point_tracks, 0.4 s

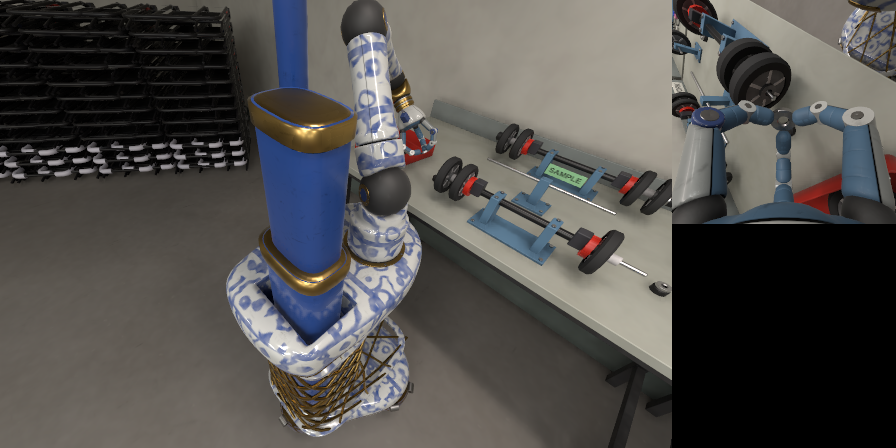R 286 -232 904, 43 90 10, -50 14 86, 23, tips 0 -21 132, 17 9 132, -16 9 132. Base. Camera 1357, 5 -73 -68
0: (408.6, 116.2, 0.892)
1: (428.9, 148.5, 0.885)
2: (418.6, 153.4, 0.922)
3: (0.000, -0.021, 0.132)
4: (0.017, 0.009, 0.132)
5: (-0.016, 0.009, 0.132)
base: (0.000, 0.000, 0.000)

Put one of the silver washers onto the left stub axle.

0: (406.5, 130.3, 0.933)
1: (431.4, 155.5, 0.901)
2: (426.0, 160.7, 0.925)
3: (0.000, -0.019, 0.131)
4: (0.015, 0.007, 0.130)
5: (-0.013, 0.007, 0.130)
